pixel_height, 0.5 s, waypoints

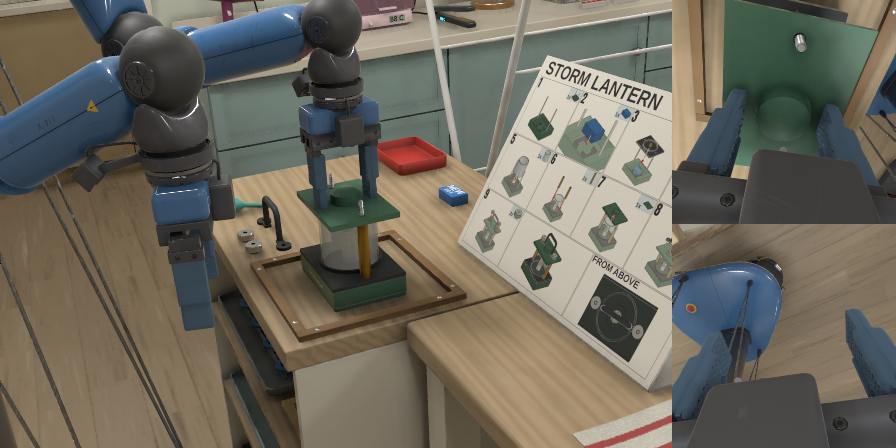R -165 379 721, 1 100 0, 10 0 -99, 94. L -19 402 1018, 0 100 0, -94 0 -35, 59. Base. Camera 539, -3 40 92, 100 8 0

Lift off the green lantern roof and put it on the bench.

R200289160 L344188141500500500471 B500500500
